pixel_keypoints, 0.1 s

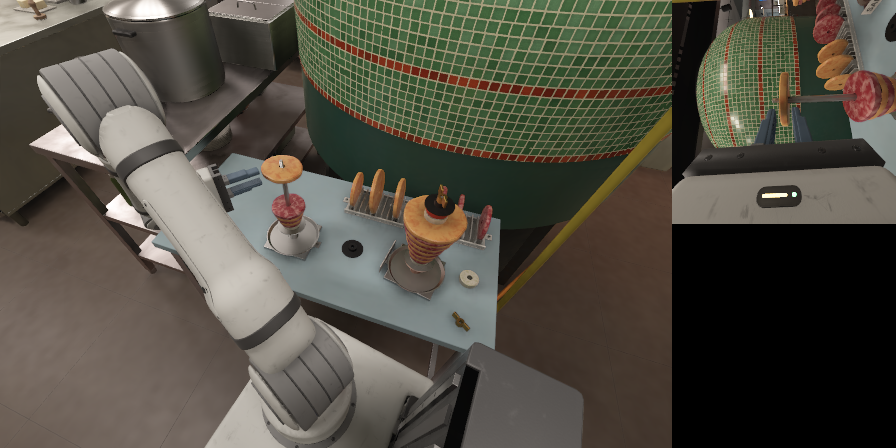R -196 -113 762, 87 -37 31, 2 66 75, 22. Base. Head -61 50. Camera 1587, 0 -64 -77

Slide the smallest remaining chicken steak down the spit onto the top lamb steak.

R361446473410410478416434471 B500500500 E500500
